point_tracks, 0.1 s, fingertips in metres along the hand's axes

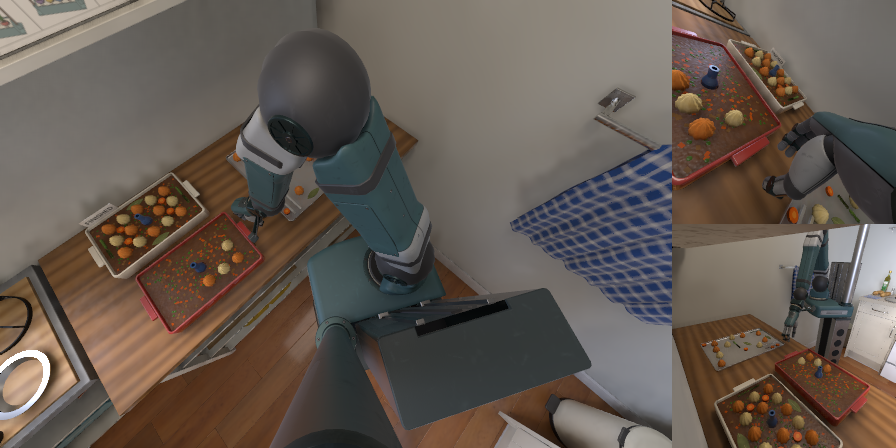R -272 -14 729, -3 38 93, -89 -43 15, 43, tips 15 18 124, 21 76 125, 4 76 125. Base. Camera 790, 0 -36 -93
0: (237.7, 201.6, 0.617)
1: (259.6, 222.9, 0.724)
2: (243.5, 214.6, 0.733)
3 thumb: (0.015, 0.018, 0.124)
4 index: (0.021, 0.076, 0.125)
5 middle: (0.004, 0.076, 0.125)
base: (0.000, 0.000, 0.000)

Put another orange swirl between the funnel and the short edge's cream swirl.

0: (251.6, 187.1, 0.634)
1: (270.8, 210.9, 0.739)
2: (255.9, 201.0, 0.752)
3 thumb: (0.015, 0.017, 0.124)
4 index: (0.021, 0.077, 0.125)
5 middle: (0.004, 0.077, 0.125)
base: (0.000, 0.000, 0.001)
